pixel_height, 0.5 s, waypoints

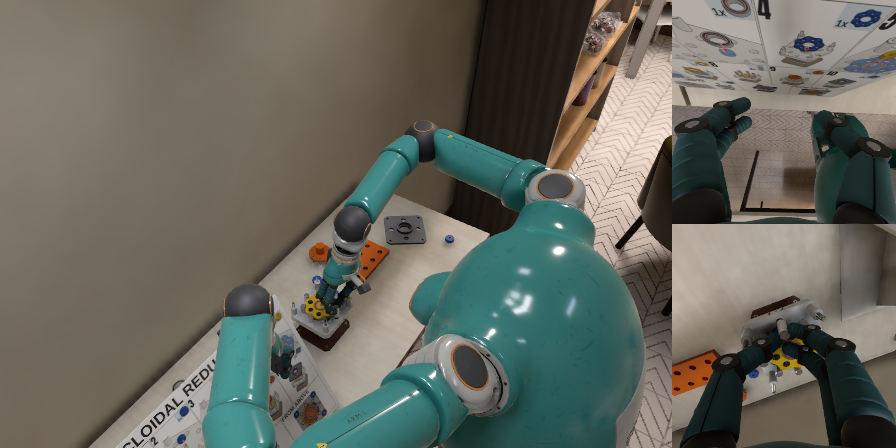R -23 961 760, -17 98 -6, -76 -17 -63, 1, tips 0 -10 146, 12 11 148, -12 5 146. L -139 863 490, 1 100 -1, 58 0 82, 73, tips 0 46 146, 12 -44 147, -12 -45 147. Base. Camera 1082, -2 69 73, 100 2 0

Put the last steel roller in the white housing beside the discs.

R334305112500500500499t500504498i500493497m500501500 L267390218500500500499t500500500i500500500m500500500 B500500500
